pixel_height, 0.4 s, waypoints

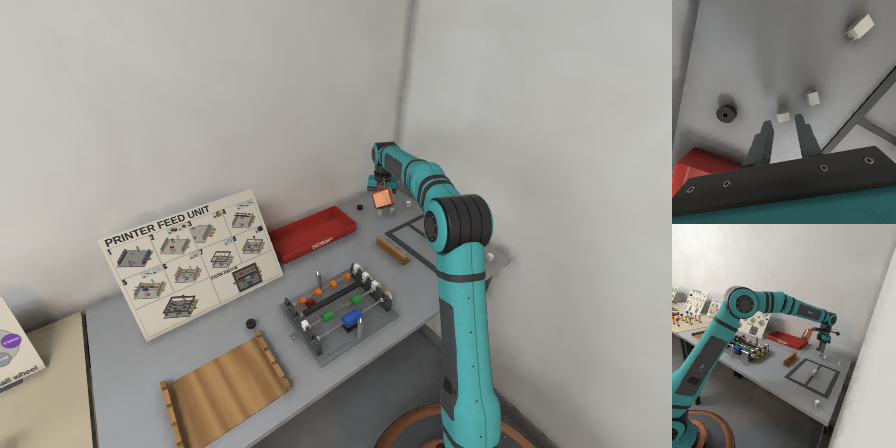R 170 743 1086, 0 100 -1, 97 0 -23, 31. Camera 793, -1 61 79, 100 1 0

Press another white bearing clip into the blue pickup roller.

R379204048501500500500
